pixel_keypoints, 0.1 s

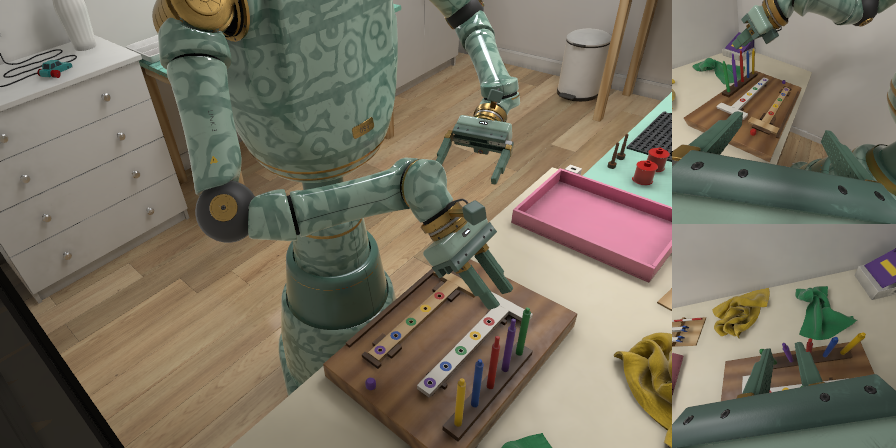R 247 106 814, 59 81 1, -67 50 -54, 31. L 265 -109 1077, -44 83 -34, -85 -26 46, 110. Base. Camera 1588, -9 -78 -62

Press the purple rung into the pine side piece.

R612524515 L647365511
